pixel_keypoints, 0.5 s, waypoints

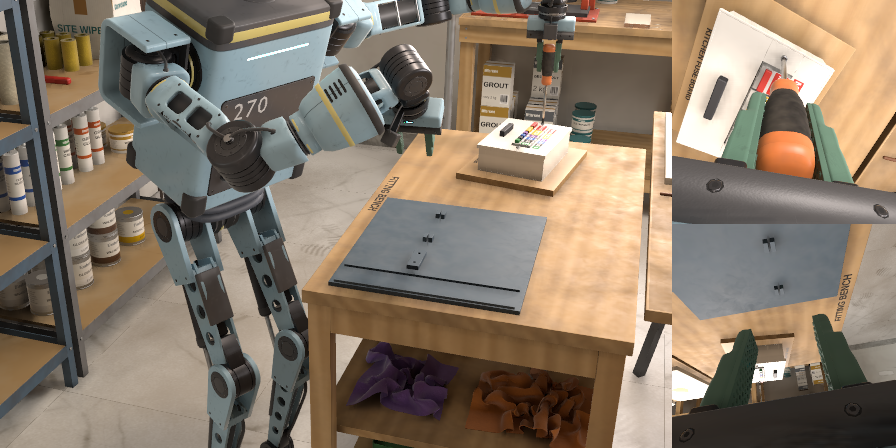R 146 -142 1654, 15 52 84, -97 -10 23, 44. L 521 -388 2204, 2 90 43, 97 9 -23, 29. Base. Camera 1678, -1 -90 -43

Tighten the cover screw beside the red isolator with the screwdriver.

R572323500 L713194501710267499707265502 B500500500
